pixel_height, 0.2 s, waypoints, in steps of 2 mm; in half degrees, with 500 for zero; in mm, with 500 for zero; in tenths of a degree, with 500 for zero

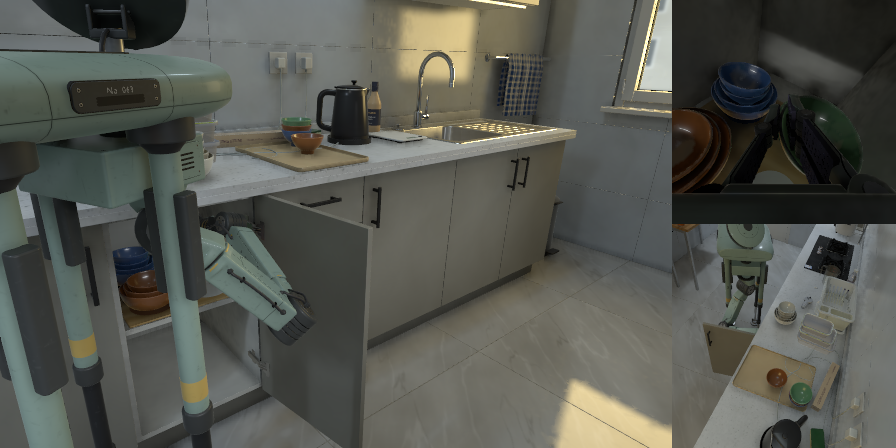R -474 531 1329, -77 38 52, 46 -25 85, 9. Base. Camera 1150, 1 34 94, 100 -2 0

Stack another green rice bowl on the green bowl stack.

R174232308503508496491 B499500500
